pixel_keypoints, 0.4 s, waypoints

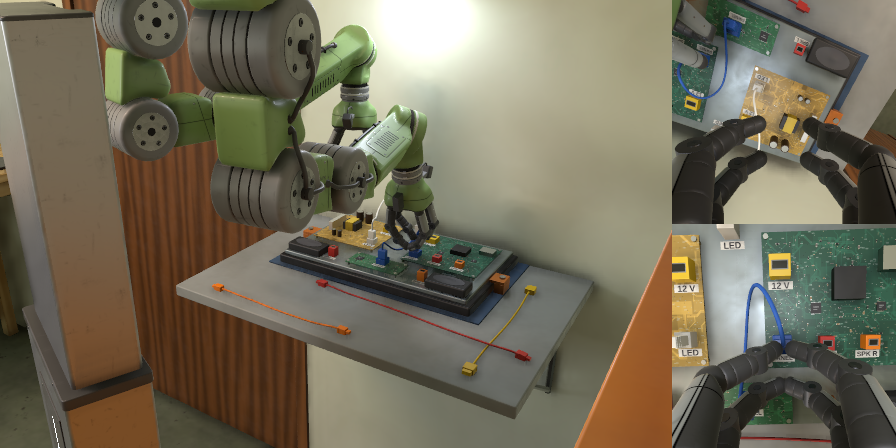R 158 34 1320, 13 83 55, 83 21 -51, 2, tips 18 -8 145, 18 9 146, -18 6 143, -18 -5 143. L 40 -122 1391, 1 92 38, -97 -8 22, 32, tips 18 24 146, 18 -24 146, -18 -24 146, -18 24 146. Base. Camera 618, 0 -93 -38

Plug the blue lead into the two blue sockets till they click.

R570460503570533501578536503t500515492i500476488m500482491r500517491 L517334500505414501531416500t500500500i500499500m500500500r500500500 B500500500
